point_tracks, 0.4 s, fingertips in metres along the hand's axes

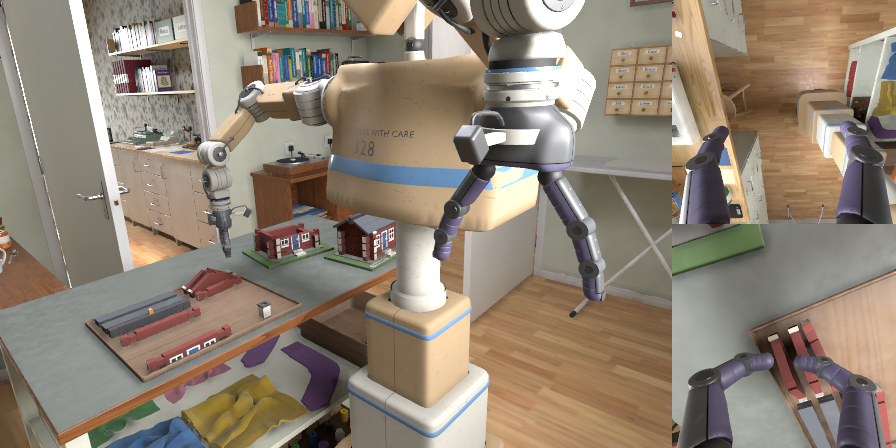R -327 95 1397, 5 95 30, 34 26 -90, 20, tips 0 -19 130, 0 18 130. L 165 38 441, 5 95 30, -71 -17 68, 126, tips 0 75 146, 0 -74 147. Base. Camera 575, -5 -95 -30
0: (221.2, 216.3, 1.361)
1: (225.2, 252.4, 1.415)
2: (226.9, 256.8, 1.379)
3 thumb: (0.000, -0.019, 0.130)
4 index: (0.000, 0.018, 0.130)
10: (516.6, 135.5, 0.406)
11: (442.1, 246.9, 0.491)
12: (592.4, 283.3, 0.391)
13 thumb: (0.000, 0.075, 0.146)
14 index: (0.000, -0.074, 0.147)
base: (0.000, 0.000, 0.000)

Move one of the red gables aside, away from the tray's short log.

0: (205.0, 227.1, 1.310)
1: (207.3, 264.9, 1.359)
2: (214.2, 268.3, 1.331)
10: (516.4, 135.6, 0.405)
11: (442.0, 247.0, 0.491)
12: (592.2, 283.4, 0.391)
